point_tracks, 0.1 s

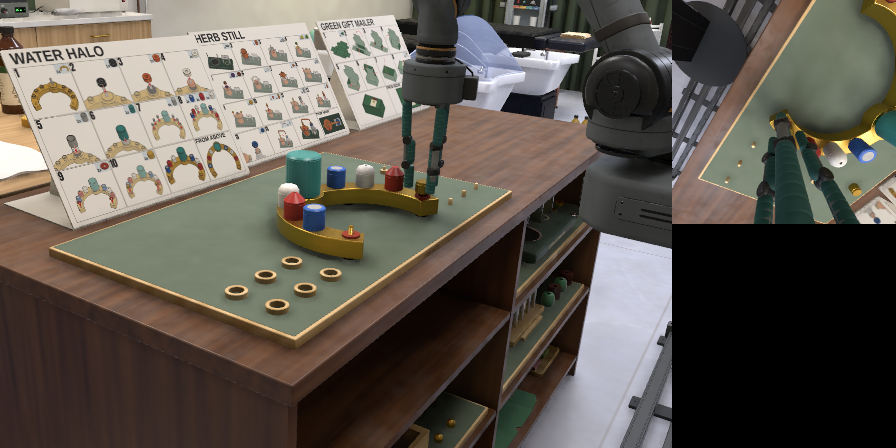R 150 -73 1214, -4 94 34, -69 22 -69, 37. Base. Camera 426, 4 -94 -35
0: (429.8, 109.5, 1.173)
1: (433.5, 176.8, 1.234)
2: (413.1, 182.8, 1.195)
base: (0.000, 0.000, 0.000)

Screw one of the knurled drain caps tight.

0: (429.6, 109.5, 1.173)
1: (431.2, 175.9, 1.239)
2: (415.2, 183.9, 1.190)
